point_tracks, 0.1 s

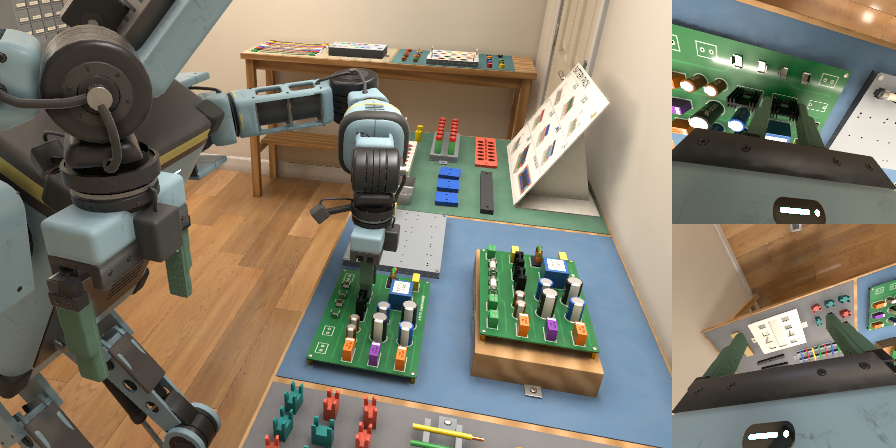R -172 84 482, -2 88 47, 33 -44 83, 110. L 54 101 932, -2 88 48, 23 -46 86, 33. Base. Camera 1423, 2 -88 -47
0: (116.5, 195.3, 0.425)
1: (87.1, 367.8, 0.427)
2: (181.7, 280.0, 0.536)
10: (370.8, 220.0, 0.875)
11: (369.6, 273.8, 0.955)
12: (364.1, 291.1, 0.909)
base: (0.000, 0.000, 0.000)

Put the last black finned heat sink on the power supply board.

0: (116.7, 195.2, 0.425)
1: (87.3, 367.7, 0.427)
2: (181.9, 279.9, 0.536)
10: (370.7, 222.2, 0.877)
11: (369.2, 276.6, 0.955)
12: (364.3, 292.1, 0.914)
